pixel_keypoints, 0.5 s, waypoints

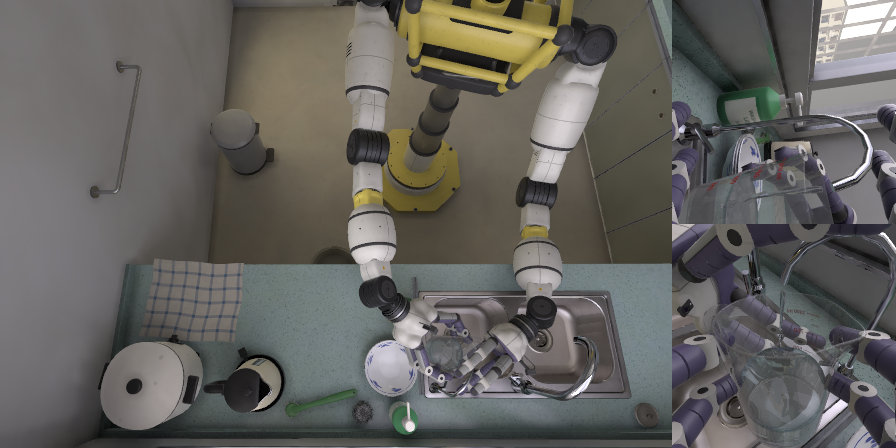R 363 416 1196, 71 64 28, -58 77 -28, 104, tips 29 -66 234, 29 63 234, -29 61 234, -29 -64 234. L 385 480 1145, -80 59 -15, -13 -40 -91, 202, tips 29 117 235, 29 -117 235, -29 -117 234, -29 117 235. Camera 1389, -1 -29 -96

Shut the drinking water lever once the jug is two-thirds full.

R588661499620671497603715501t500523497i500463493m500463492r500536494 L653695500t500500500i500500500m500500500r500500500
